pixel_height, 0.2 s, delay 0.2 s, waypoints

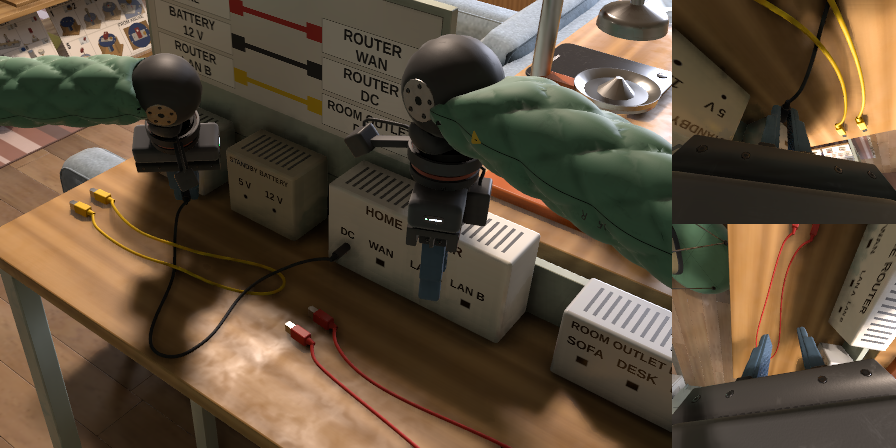R 104 527 630, 0 100 0, 24 0 97, 37. L -208 659 970, -2 94 34, -100 0 -7, 11. Base. Camera 721, 1 60 80, 100 -1 0

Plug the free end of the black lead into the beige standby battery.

R391287156500541500491 L214200086500555501489 B500500500
